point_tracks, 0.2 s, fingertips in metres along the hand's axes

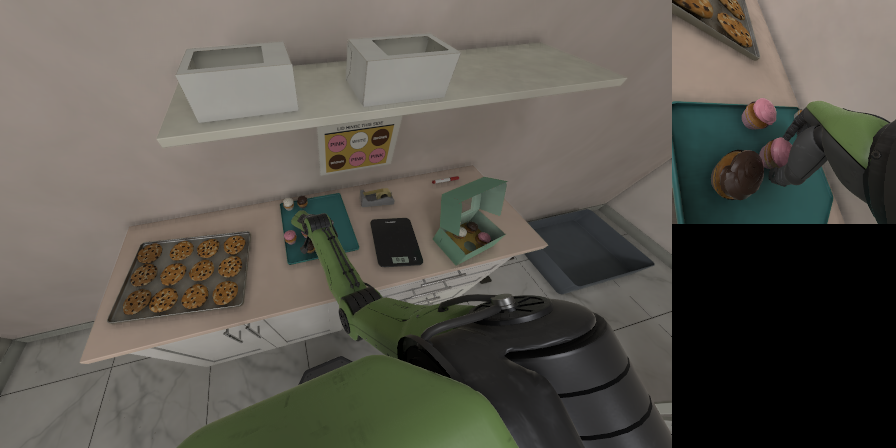R -114 23 881, 15 32 94, -78 -54 31, 31, tips 15 15 124, 15 77 125, 6 44 73, -10 40 66. Base. Camera 765, 0 -59 -80
0: (296.3, 218.6, 0.768)
1: (310.8, 232.4, 0.873)
2: (301.2, 225.3, 0.889)
3 thumb: (0.015, 0.015, 0.124)
4 index: (0.015, 0.077, 0.125)
5 middle: (0.006, 0.044, 0.073)
6 ring: (-0.010, 0.040, 0.066)
base: (0.000, 0.000, 0.000)

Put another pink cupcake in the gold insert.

0: (296.3, 219.8, 0.772)
1: (311.1, 233.1, 0.877)
2: (301.3, 226.0, 0.893)
3 thumb: (0.014, 0.015, 0.124)
4 index: (0.015, 0.079, 0.125)
5 middle: (0.006, 0.044, 0.075)
6 ring: (-0.010, 0.040, 0.067)
